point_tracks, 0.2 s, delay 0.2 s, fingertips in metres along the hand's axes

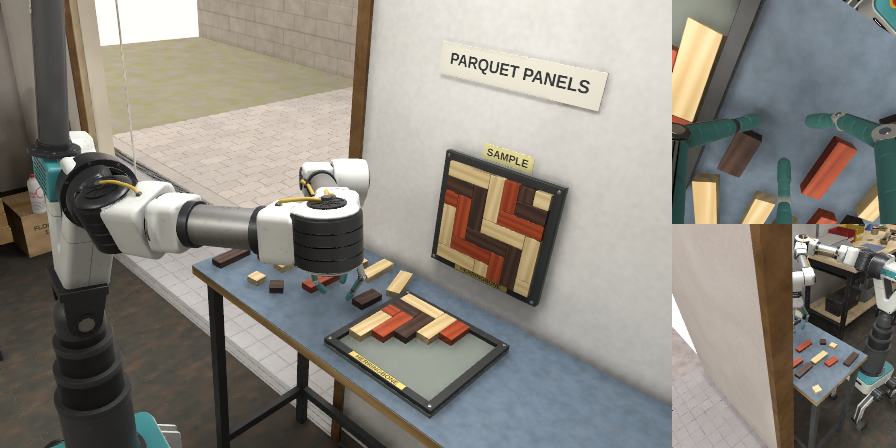R 6 148 1333, -8 83 55, -66 -46 59, 54, tips 0 -34 200, 28 16 200, -29 17 200. Base. Camera 797, 5 -89 -46
0: (341.8, 245.2, 1.267)
1: (348.2, 295.6, 1.311)
2: (326.9, 279.0, 1.355)
3 thumb: (0.000, -0.034, 0.200)
4 index: (0.028, 0.016, 0.200)
5 middle: (-0.029, 0.017, 0.200)
base: (0.000, 0.000, 0.000)

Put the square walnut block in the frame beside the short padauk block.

0: (289.4, 231.6, 1.314)
1: (290.9, 283.9, 1.342)
2: (286.0, 266.5, 1.404)
4 index: (0.028, 0.016, 0.199)
